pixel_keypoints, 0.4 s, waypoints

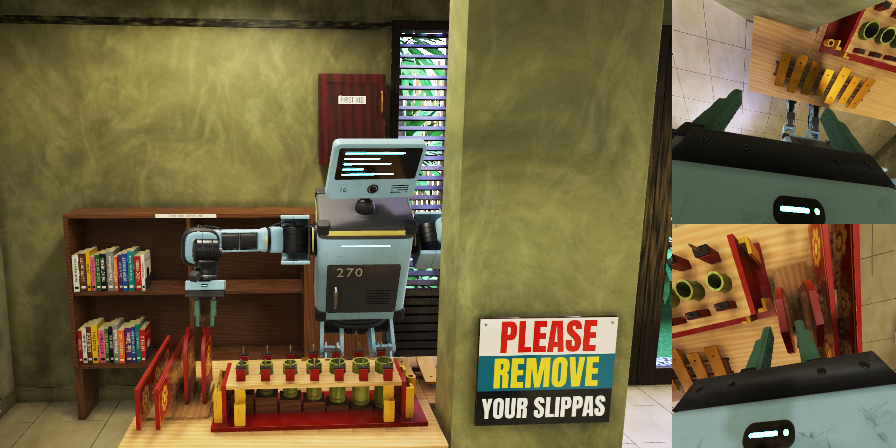R -379 285 1694, 1 100 -9, -100 1 -7, 31. L 389 14 1771, -1 99 17, -100 0 -7, 110. Base. Camera 1538, 1 -99 -17

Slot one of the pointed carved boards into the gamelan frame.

R371603504379664504362665504 L628447500 B500500500
